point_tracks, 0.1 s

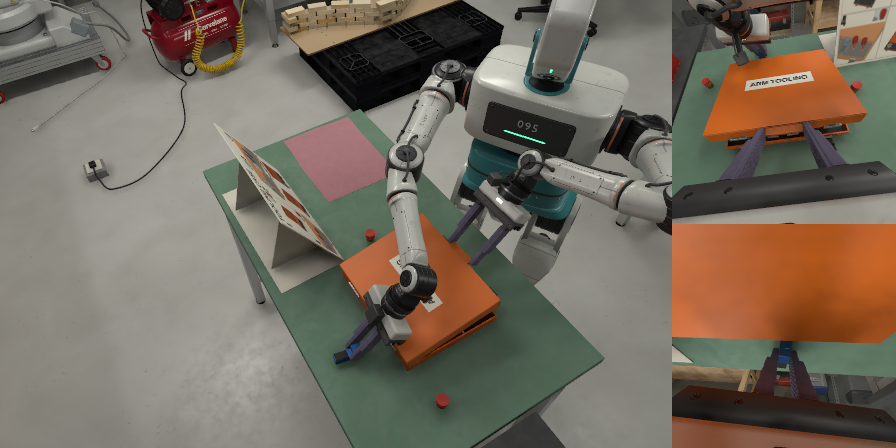R 42 294 1130, -49 69 54, 33 72 -61, 19. L 316 62 1189, -49 75 44, -48 -66 58, 70. Base. Camera 1087, -5 -63 -77
0: (380.8, 319.0, 1.065)
1: (350.1, 341.4, 1.142)
2: (356.1, 356.2, 1.118)
10: (494.9, 211.0, 1.136)
11: (452.4, 235.8, 1.215)
12: (475.6, 260.9, 1.163)
base: (0.000, 0.000, 0.000)

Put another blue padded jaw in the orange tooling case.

0: (386.0, 308.9, 1.050)
1: (356.5, 335.9, 1.122)
2: (359.3, 343.5, 1.109)
10: (495.0, 210.7, 1.136)
11: (453.4, 236.7, 1.212)
12: (474.7, 259.6, 1.165)
